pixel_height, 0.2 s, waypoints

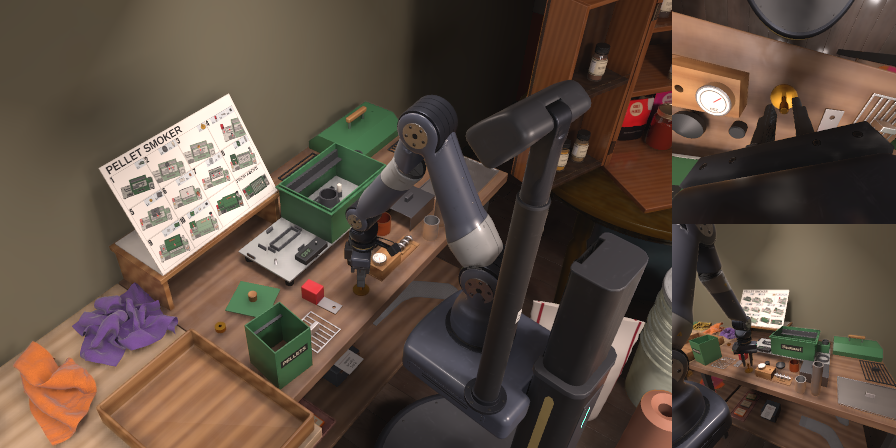R 51 1230 1170, -1 100 0, -14 0 -99, 25. Base. Camera 1278, -1 66 75, 100 1 0

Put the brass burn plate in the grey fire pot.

R361278044501499499500 B500500500
